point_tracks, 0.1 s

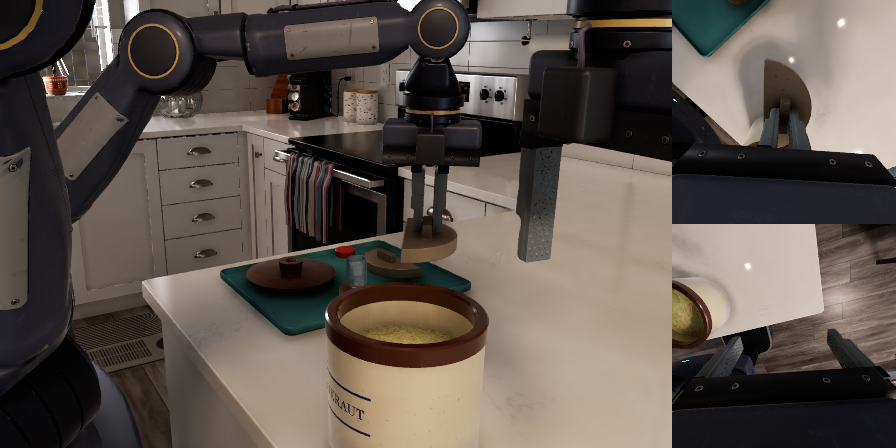R 153 27 353, 0 96 28, 37 26 -89, 110. L 111 -4 754, 0 96 29, 99 5 -16, 12. Base. Camera 400, 0 -96 -28
0: (633.1, 51.8, 0.320)
1: (529.6, 238.7, 0.411)
2: (708.0, 315.6, 0.295)
10: (431.4, 120.8, 0.720)
11: (439.8, 220.7, 0.752)
12: (413.6, 219.4, 0.757)
base: (0.000, 0.000, 0.000)

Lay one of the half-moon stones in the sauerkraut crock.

0: (632.9, 51.7, 0.320)
1: (529.5, 238.5, 0.411)
2: (707.7, 315.3, 0.295)
10: (435.0, 120.6, 0.668)
11: (438.6, 227.1, 0.703)
12: (420.9, 227.1, 0.703)
